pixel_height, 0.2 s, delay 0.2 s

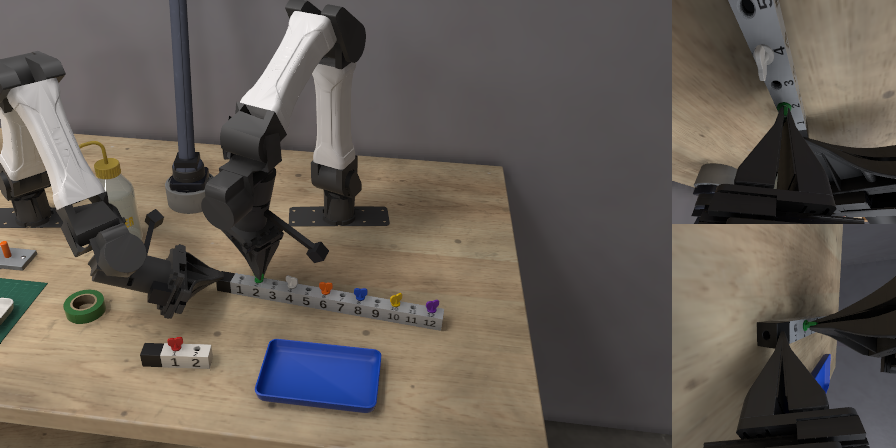R -191 678 833, 87 45 20, 44 -89 8, 0. L -117 667 823, -20 97 16, -64 -1 -76, 3. Camera 710, 1 57 82, 100 -1 0

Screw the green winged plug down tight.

R216273032 L260269050499497498537
